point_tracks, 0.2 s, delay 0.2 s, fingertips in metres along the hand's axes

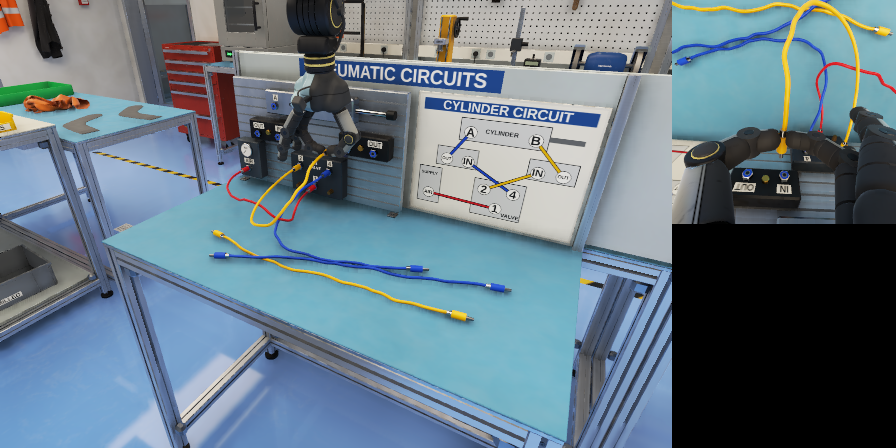R -22 -151 868, 5 83 55, -88 -23 42, 4, tips 0 -16 156, 30 95 177, 0 11 159, -30 96 176. Base. Camera 1268, -1 -88 -48
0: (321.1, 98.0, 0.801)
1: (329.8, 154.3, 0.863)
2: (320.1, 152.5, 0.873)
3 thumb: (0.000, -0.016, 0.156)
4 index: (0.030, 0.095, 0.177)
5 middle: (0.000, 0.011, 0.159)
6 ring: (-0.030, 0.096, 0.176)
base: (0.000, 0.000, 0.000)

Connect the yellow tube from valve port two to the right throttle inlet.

0: (331.3, 105.4, 0.864)
1: (338.2, 157.1, 0.927)
2: (330.6, 155.8, 0.935)
3 thumb: (0.000, 0.005, 0.142)
5 middle: (0.000, -0.023, 0.131)
6 ring: (-0.030, 0.095, 0.176)
